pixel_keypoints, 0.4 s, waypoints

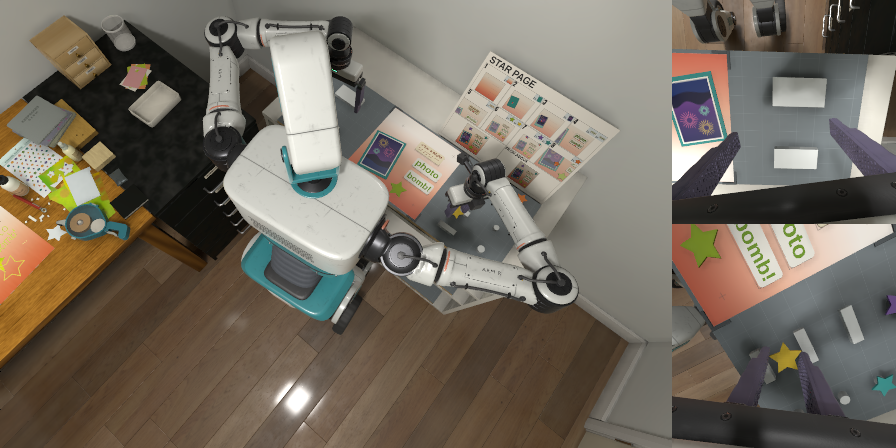R 371 -41 1156, 0 32 95, 96 -25 9, 41. L 7 -397 1186, -1 31 95, -87 -47 14, 128. Base. Camera 1152, 1 -32 -95

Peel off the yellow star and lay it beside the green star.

R597442511579466511596465508 B500500500
